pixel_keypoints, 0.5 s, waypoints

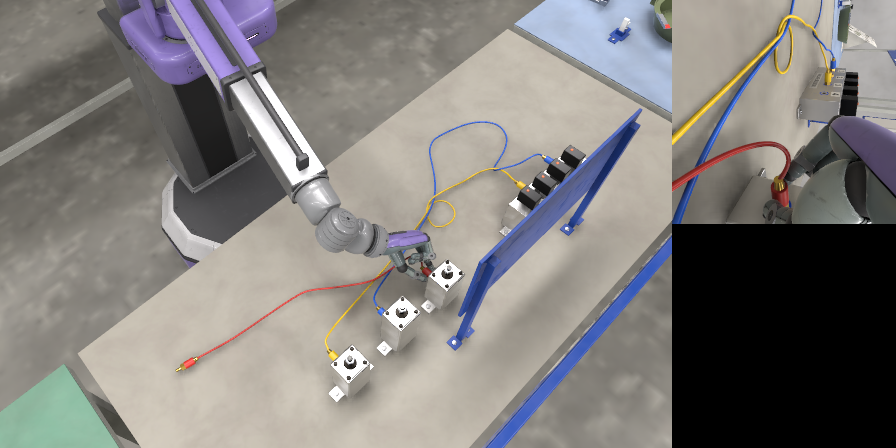R 184 102 1109, 55 79 27, 70 -61 36, 0, tips 16 39 121, 16 67 123, 7 33 70, -8 29 64, -17 31 56. Base. Camera 1053, -4 -52 -85

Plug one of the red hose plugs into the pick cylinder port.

R537470483559552479570540481t499489501i499504500m500502513r500501506l500500507 B499500500
